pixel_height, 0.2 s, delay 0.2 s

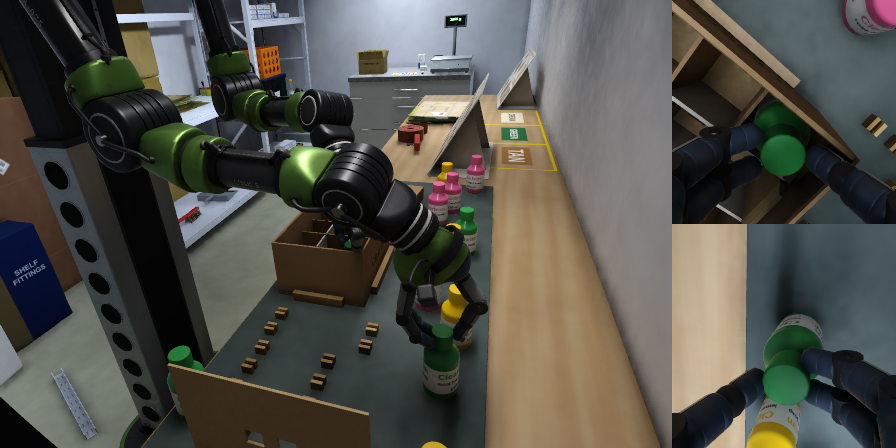R 116 381 422, 17 99 -3, -97 17 16, 21, tips 0 -19 145, 12 20 147, -12 19 146. L 2 369 654, 5 100 -3, 28 -4 -96, 27, tips 0 22 145, 12 -22 146, -12 -21 146. Base. Camera 496, -3 45 89, 100 7 0

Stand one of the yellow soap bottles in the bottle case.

R435277178500489501485t500511497i500489497m500491497 L361217159500497500501t500500500i500501500m500499500 B500500500
